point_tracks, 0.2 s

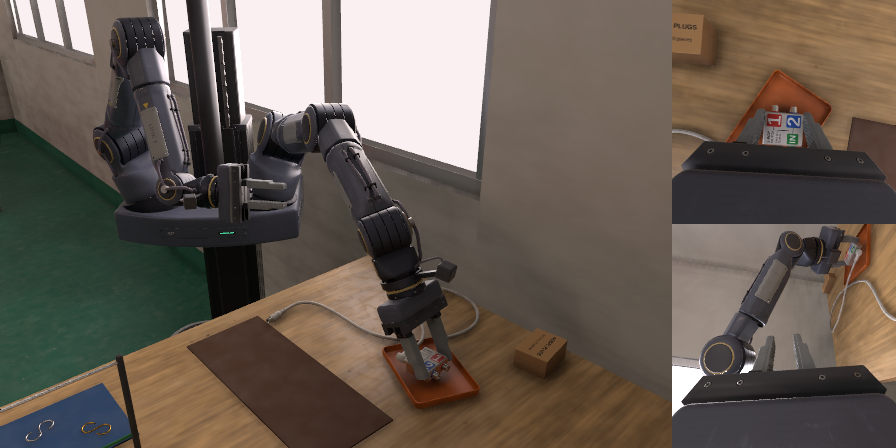R -109 -54 1141, 95 7 -29, -1 98 20, 26. L 156 222 954, 35 93 7, -69 31 -65, 54. Camera 632, -2 -91 -41
0: (222.1, 191.2, 1.176)
1: (278.1, 182.9, 1.137)
2: (278.2, 206.4, 1.146)
10: (406.4, 292.1, 0.945)
11: (418.2, 372.2, 0.929)
12: (445.3, 350.9, 0.978)

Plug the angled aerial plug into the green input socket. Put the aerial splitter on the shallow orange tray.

0: (222.1, 191.2, 1.177)
1: (278.1, 182.8, 1.137)
2: (278.3, 206.4, 1.146)
10: (406.4, 296.8, 0.948)
11: (420.1, 375.2, 0.936)
12: (443.5, 356.5, 0.978)
